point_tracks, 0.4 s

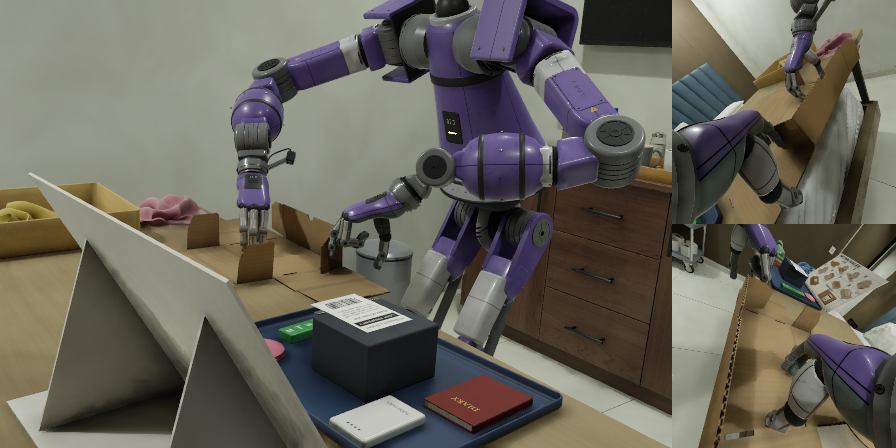R -158 36 1440, -5 97 24, 11 25 -96, 66, tips 15 5 124, 21 86 125, 4 86 125, -12 88 122. L 35 61 1294, -21 95 25, 98 21 -1, 46, tips 15 -4 123, 15 -88 124, 6 -43 74, -10 -40 66. Base. Camera 417, 4 -97 -25
0: (258.7, 182.7, 1.410)
1: (257.5, 235.0, 1.481)
2: (257.5, 246.5, 1.398)
3: (0.015, 0.005, 0.124)
4: (0.021, 0.086, 0.125)
5: (0.004, 0.086, 0.125)
6: (-0.012, 0.088, 0.122)
10: (368.3, 193.8, 1.264)
11: (371.7, 260.4, 1.294)
12: (336.4, 252.6, 1.294)
13: (0.015, -0.004, 0.123)
14: (0.015, -0.088, 0.124)
15: (0.006, -0.043, 0.074)
16: (-0.010, -0.040, 0.066)
base: (0.000, 0.000, 0.000)

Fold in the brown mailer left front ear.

0: (258.5, 187.3, 1.415)
1: (257.5, 239.0, 1.486)
2: (257.5, 250.9, 1.403)
3: (0.015, 0.008, 0.125)
4: (0.021, 0.090, 0.126)
5: (0.003, 0.090, 0.127)
10: (354.6, 182.4, 1.311)
11: (354.2, 246.6, 1.343)
12: (322.0, 240.1, 1.327)
13: (0.015, -0.007, 0.121)
14: (0.015, -0.087, 0.121)
